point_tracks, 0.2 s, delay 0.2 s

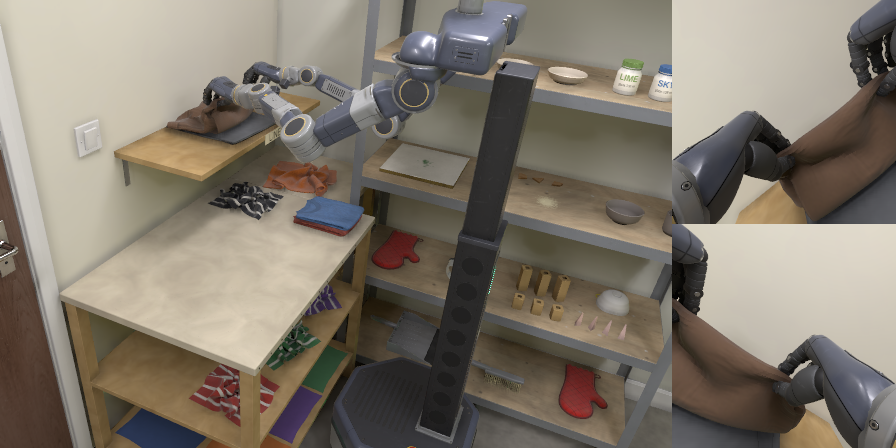R -301 -464 1929, -69 46 55, -63 -76 -15, 4, tips 15 33 125, 22 51 126, 8 52 127, -12 46 121, -28 49 109. L -381 -387 1791, -58 37 72, 51 86 -3, 2, tips 16 -36 124, 22 -52 126, 2 -52 126, -13 -47 121, -27 -49 109. Base. Camera 1837, 7 -86 -50
0: (268.6, 64.5, 1.862)
1: (248.7, 89.1, 1.930)
2: (244.1, 83.5, 1.927)
3: (0.015, 0.033, 0.125)
4: (0.022, 0.051, 0.126)
5: (0.008, 0.052, 0.127)
6: (-0.012, 0.046, 0.121)
7: (-0.028, 0.049, 0.109)
10: (231.4, 79.3, 1.705)
11: (215.9, 103.2, 1.791)
12: (212.5, 97.4, 1.791)
13: (0.016, -0.036, 0.124)
14: (0.022, -0.052, 0.126)
15: (0.002, -0.052, 0.126)
16: (-0.013, -0.047, 0.121)
17: (-0.027, -0.049, 0.109)
base: (0.000, 0.000, 0.000)

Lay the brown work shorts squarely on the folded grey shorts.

0: (272.6, 69.6, 1.864)
1: (254.1, 95.5, 1.933)
2: (250.0, 91.0, 1.931)
3: (0.020, 0.073, 0.105)
4: (0.018, 0.028, 0.114)
5: (0.005, 0.038, 0.119)
6: (-0.011, 0.043, 0.119)
7: (-0.027, 0.049, 0.109)
10: (236.0, 84.9, 1.708)
11: (222.0, 110.8, 1.794)
12: (218.4, 105.5, 1.796)
13: (0.020, -0.074, 0.105)
14: (0.018, -0.027, 0.114)
15: (0.005, -0.040, 0.120)
17: (-0.027, -0.049, 0.108)
